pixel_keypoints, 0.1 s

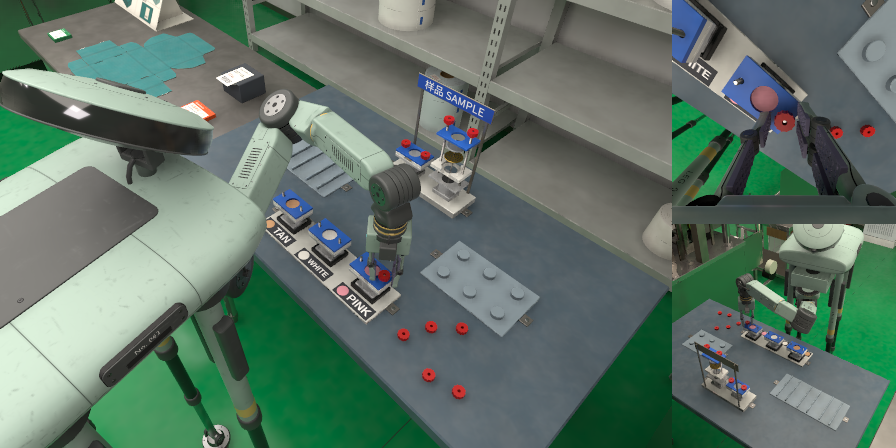R 102 104 999, 0 68 73, 99 8 -8, 33. Base. Camera 899, 0 -68 -73

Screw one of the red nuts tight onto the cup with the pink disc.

R551516500538570500555572501
